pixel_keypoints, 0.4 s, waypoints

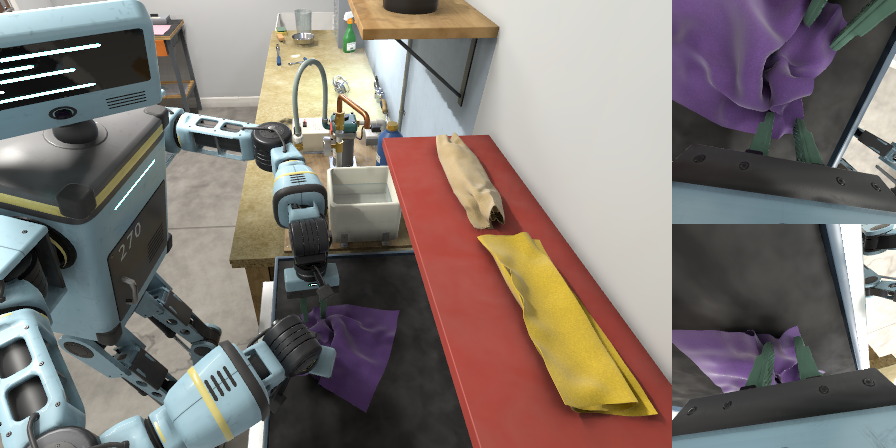R -50 283 777, 8 46 88, -97 -17 18, 28. L -49 202 868, 2 85 53, -99 11 -13, 28. Base. Camera 746, 0 -74 -67

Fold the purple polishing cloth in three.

R466694504486713504463704504 L474572502466636502489631502 B500500500
